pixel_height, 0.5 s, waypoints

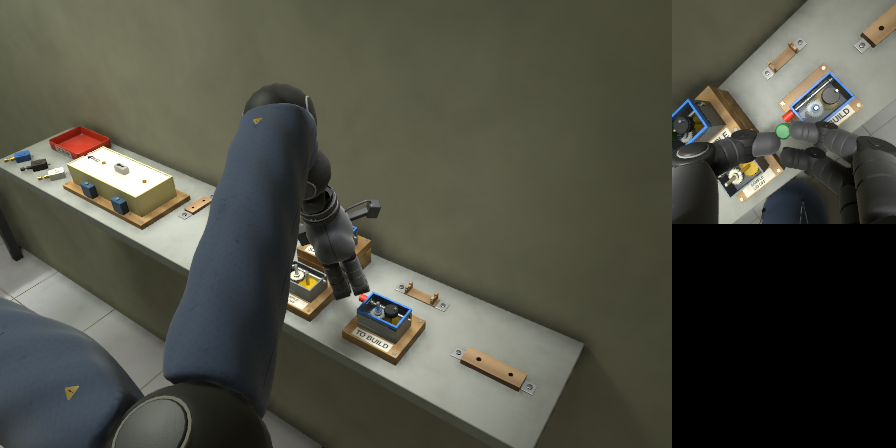R -1 648 719, 23 94 24, 17 20 -96, 4, tips 0 -16 159, 15 14 161, -15 7 159. Base. Camera 758, -2 60 80, 100 4 0

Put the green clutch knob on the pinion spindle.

R361281109499494500496t500504497i500496499m500500500 B500500500
